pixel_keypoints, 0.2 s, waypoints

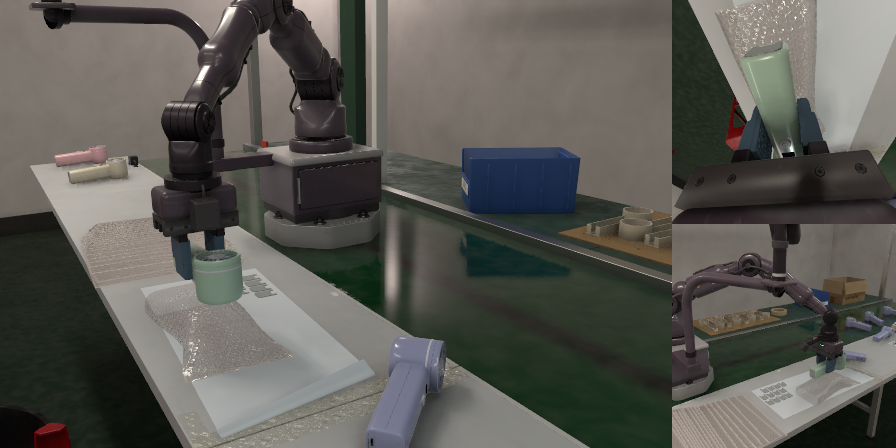R -176 52 812, 1 96 27, 86 -15 49, 30. Camera 1114, -2 -96 -27

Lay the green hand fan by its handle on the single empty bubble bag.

R357421500357559509372555491
